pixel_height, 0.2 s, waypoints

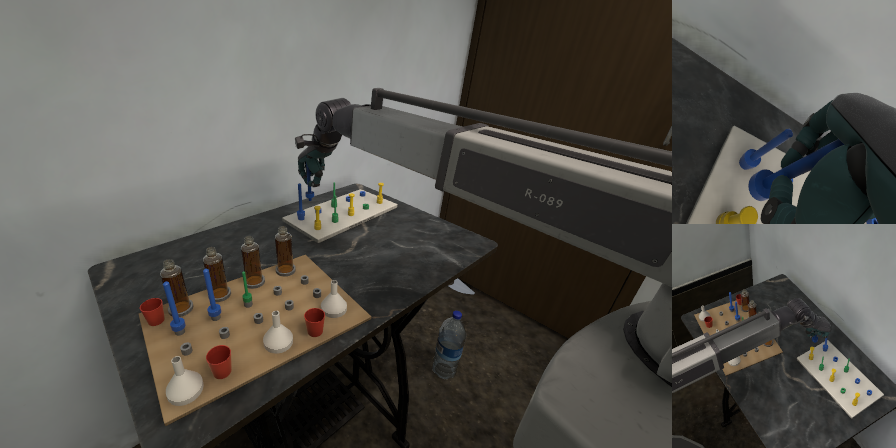R -66 355 865, 3 100 -5, -53 6 85, 0, tips 18 37 103, 19 57 104, 7 33 70, -8 29 64, -17 31 56. Base. Camera 499, 1 48 88, 100 -1 0

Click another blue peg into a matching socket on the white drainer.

R317188102501494500500t500502498i501495497m500500501r500500499l500500500 B501500500
